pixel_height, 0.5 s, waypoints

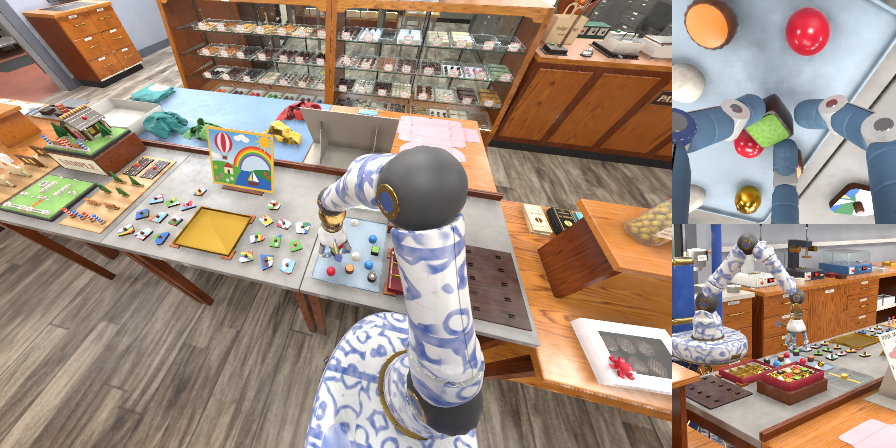R -10 664 388, 0 100 0, -94 0 33, 25, tips 0 -23 146, 14 8 144, -19 12 146. Base. Camera 713, 0 80 61, 100 0 0

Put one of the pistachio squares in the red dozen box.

R378252070500463500485t500504498i500500500m504494498 B500500500
